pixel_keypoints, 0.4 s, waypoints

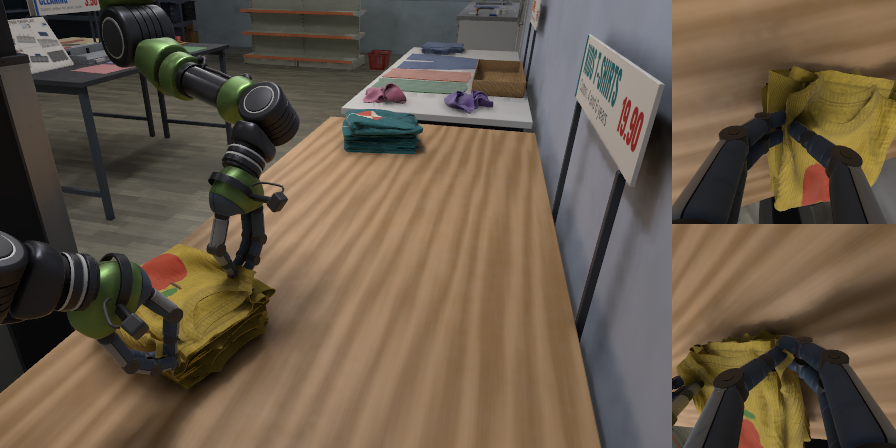R -213 162 620, 32 71 62, -61 66 -44, 0, tips 0 -5 145, 12 3 146, -12 3 147. L -150 63 767, -4 95 30, -57 23 -79, 0, tips 0 13 146, 12 -5 148, -12 -5 147. Base. Camera 504, 0 -89 -45

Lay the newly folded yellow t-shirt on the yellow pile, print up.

R284585517342673511327695505t500532477i500474484m500472483 L401447500398562502406558497t500464477i500529482m500527484 B500500500
